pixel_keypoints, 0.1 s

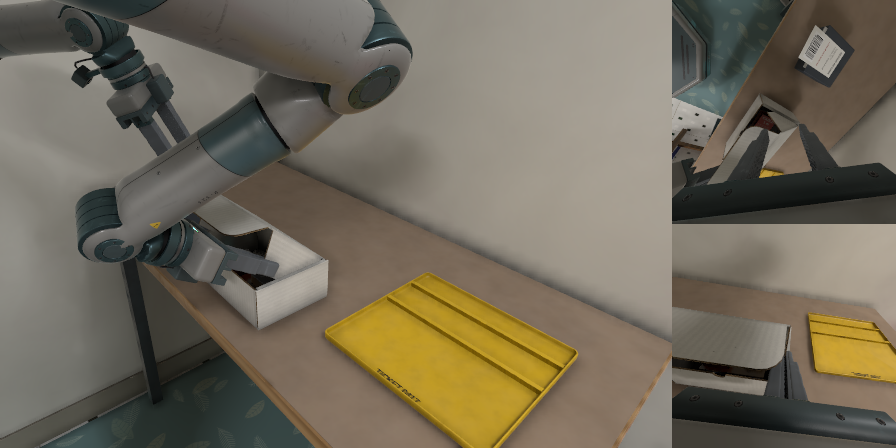R -110 69 722, 60 26 76, 67 36 -65, 2. L -270 -108 814, 32 73 61, 3 -65 76, 56. Base. Camera 502, 4 -89 -46

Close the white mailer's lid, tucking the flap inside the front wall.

R372539501428560498434567502 L326317479369393476348428478 B500500500
